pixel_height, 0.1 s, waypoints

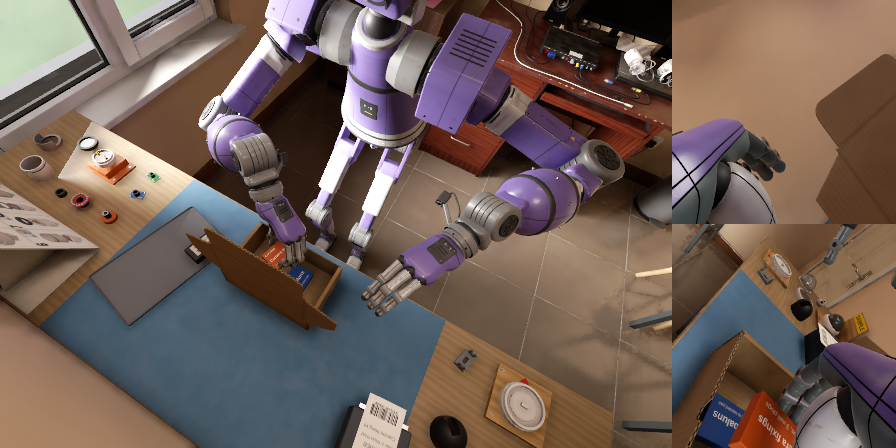R -55 660 311, -17 95 -25, 76 -4 -65, 45, tips 15 14 125, 21 74 125, 4 74 125, -12 68 122. L 139 544 189, -48 81 -35, 66 59 46, 90, tips 15 6 124, 21 -99 125, 4 -99 125, -12 -100 122. Base. Camera 786, 8 86 50, 100 -9 0

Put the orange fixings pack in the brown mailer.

R288258121499490499485t500512499i500493499m500495499r500501500 L385289242500500500501t500500500i500501500m500499500r500500500 B500500500
